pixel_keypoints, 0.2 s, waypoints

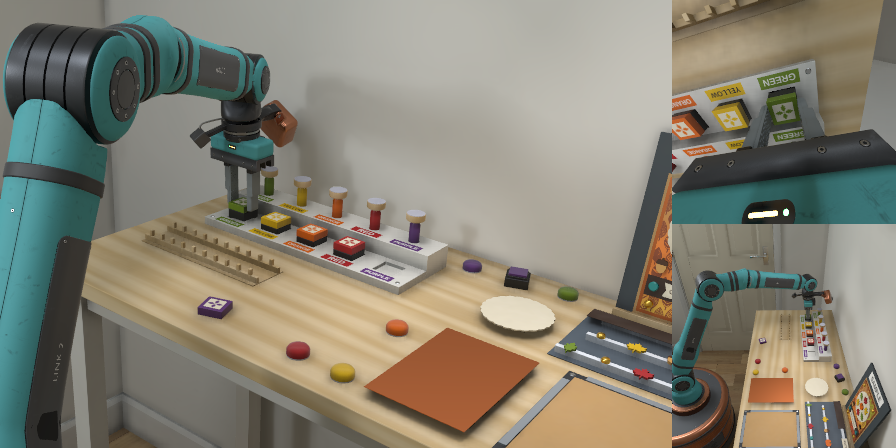R -168 -42 1523, -3 92 39, -79 -26 55, 37. Base. Camera 1380, 5 -93 -37

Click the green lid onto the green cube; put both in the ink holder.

R406374501416473503397464500 B500500500
